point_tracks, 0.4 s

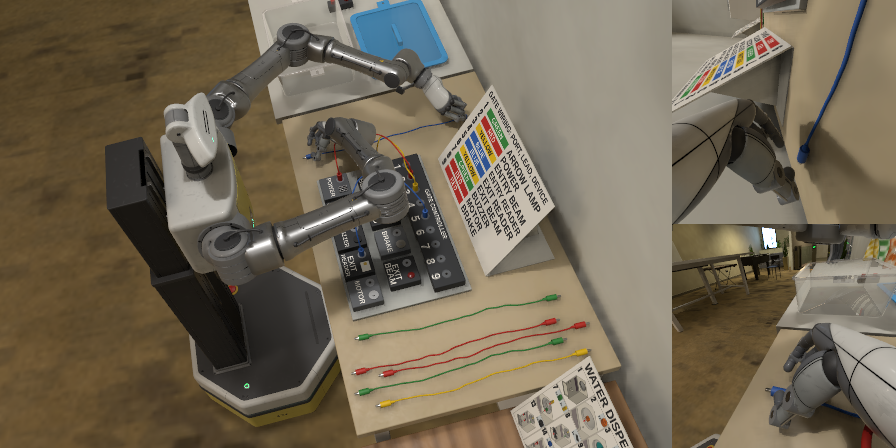R -79 -229 2028, -53 56 63, -22 -81 54, 17, tips 16 27 122, 17 74 124, 7 47 80, -11 43 71. L 392 -352 2034, 83 19 52, -21 -77 61, 18, tips 16 -27 122, 17 -75 124, 7 -47 80, -11 -43 71. Base. Camera 2399, -13 -55 -83
0: (330.1, 123.5, 1.952)
1: (310.8, 153.6, 2.018)
2: (308.4, 144.6, 2.038)
3: (0.016, 0.027, 0.122)
4: (0.017, 0.074, 0.124)
5: (0.007, 0.047, 0.080)
6: (-0.011, 0.043, 0.071)
10: (432.2, 98.5, 1.971)
11: (459.2, 105.6, 2.045)
12: (463.3, 113.7, 2.022)
13: (0.016, -0.027, 0.122)
14: (0.017, -0.075, 0.124)
15: (0.007, -0.047, 0.080)
16: (-0.011, -0.043, 0.071)
base: (0.000, 0.000, 0.000)

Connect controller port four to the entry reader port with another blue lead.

0: (329.0, 125.6, 1.958)
1: (310.1, 155.5, 2.024)
2: (307.7, 146.5, 2.044)
3: (0.015, 0.027, 0.122)
4: (0.017, 0.075, 0.124)
6: (-0.011, 0.044, 0.071)
10: (433.3, 100.3, 1.978)
11: (460.2, 107.2, 2.052)
12: (464.3, 115.3, 2.029)
